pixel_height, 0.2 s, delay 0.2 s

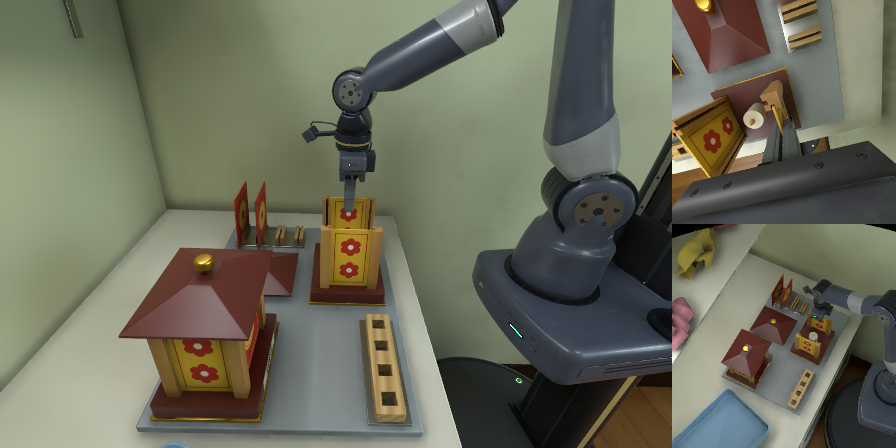R 38 318 631, 0 100 0, -1 0 100, 2. Base. Camera 477, 2 50 86, 100 -4 0

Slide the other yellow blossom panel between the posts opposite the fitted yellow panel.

R348205155500500500498 B500500500
